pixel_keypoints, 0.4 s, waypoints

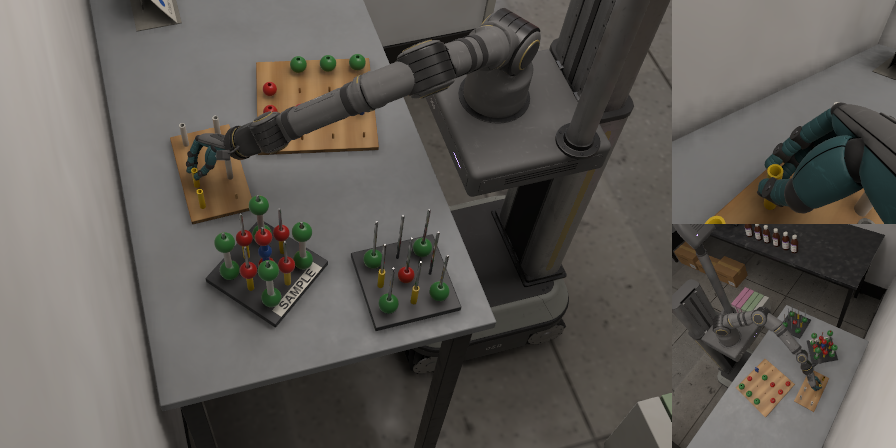R -284 -107 1755, -50 72 48, -58 -69 44, 8, tips 13 27 104, 18 47 106, 3 48 106. Base. Camera 1484, 1 -54 -84

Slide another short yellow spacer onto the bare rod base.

R384344494360419495355409493t501509497i499495499m500497499 B500500500
